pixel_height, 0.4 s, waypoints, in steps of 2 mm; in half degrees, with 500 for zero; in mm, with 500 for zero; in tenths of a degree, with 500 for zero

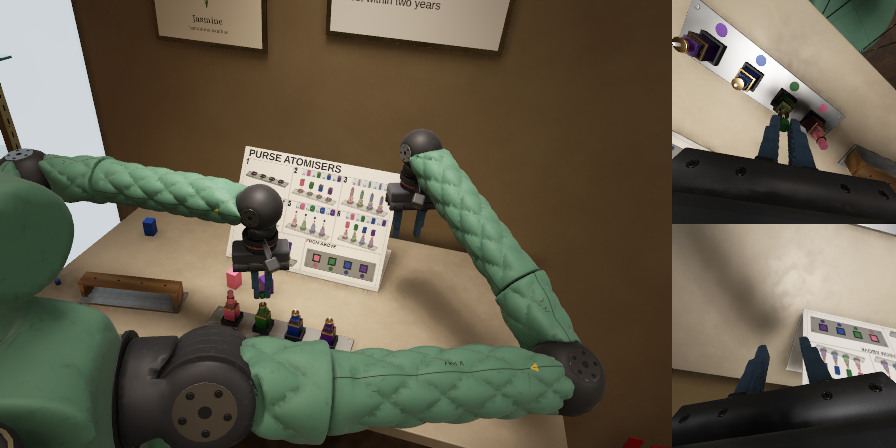R 203 606 915, 0 100 0, -99 0 -16, 40. L -115 672 757, 0 100 0, -99 0 -15, 12. Base. Camera 1638, 3 54 84, 100 -6 0

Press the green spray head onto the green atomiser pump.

R406231516 L261291482500500500488 B500500500
